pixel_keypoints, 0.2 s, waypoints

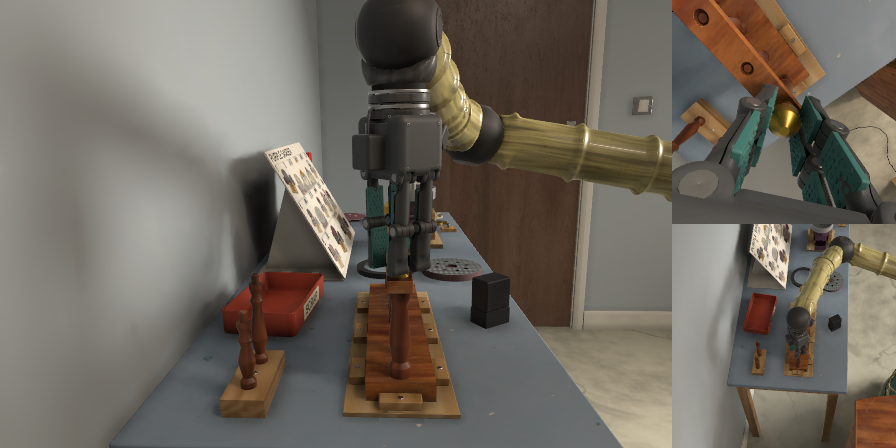R 69 32 539, 3 98 21, 49 17 -86, 24. Camera 321, -3 -98 -21

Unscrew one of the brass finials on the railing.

R562376498541535494584546504
